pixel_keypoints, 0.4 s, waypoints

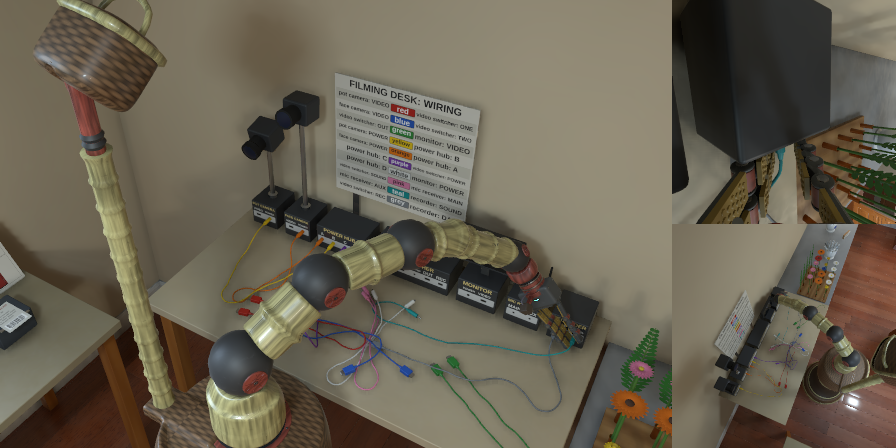R 623 299 1779, 60 78 18, 61 -31 -73, 23. Base. Camera 2271, -1 -78 -63

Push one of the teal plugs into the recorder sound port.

R701604472711659482730656481 B500500500
